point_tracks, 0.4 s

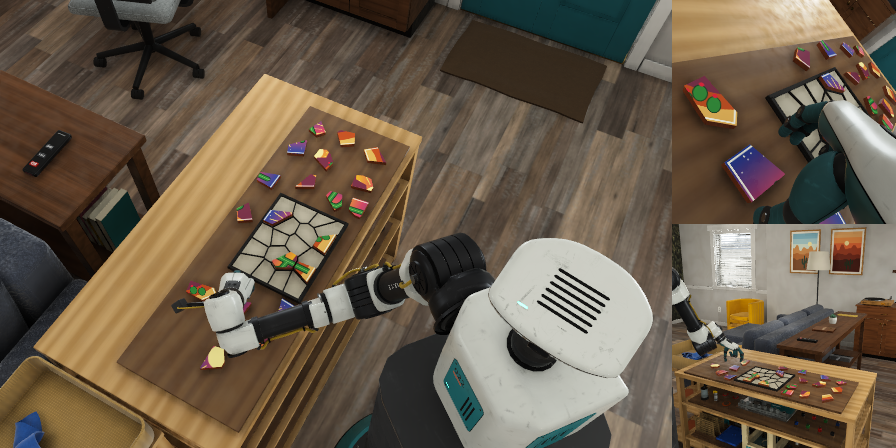R -250 190 1476, -2 52 85, 1 -85 52, 76, tips 15 1 124, 24 92 125, 6 92 125, -10 41 66, -21 39 60. Base. Camera 1428, 2 -54 -84
0: (226.1, 279.2, 1.374)
1: (231.0, 319.1, 1.451)
2: (234.7, 283.1, 1.501)
3: (0.015, 0.001, 0.124)
4: (0.024, 0.092, 0.125)
5: (0.006, 0.092, 0.125)
6: (-0.010, 0.041, 0.066)
7: (-0.021, 0.039, 0.060)
base: (0.000, 0.000, 0.000)

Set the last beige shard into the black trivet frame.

0: (208.4, 320.4, 1.326)
1: (212.6, 359.5, 1.403)
2: (220.4, 320.9, 1.453)
3: (0.015, 0.002, 0.125)
6: (-0.010, 0.041, 0.065)
